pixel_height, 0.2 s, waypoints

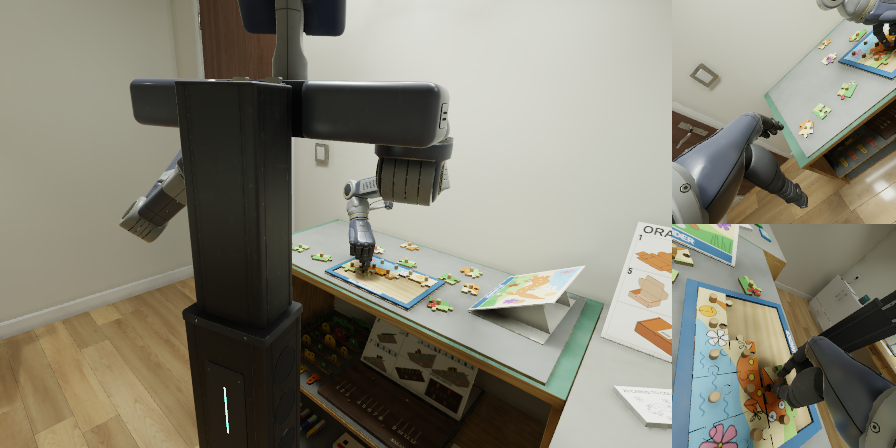R 108 471 1003, 0 100 -3, 15 -3 -99, 1, tips 15 34 124, 16 56 126, 7 45 63, -10 43 56, -22 41 51. L -297 325 1161, 3 100 2, -76 4 -65, 96, tips 15 12 123, 21 -106 124, 4 -106 125, -13 -107 122, -28 -104 102. Base. Camera 518, 1 32 95, 100 -4 0

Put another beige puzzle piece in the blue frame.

R364265044500500500499t502509498i502491497m500500500r500500500l500500500 L243200193 B500500500
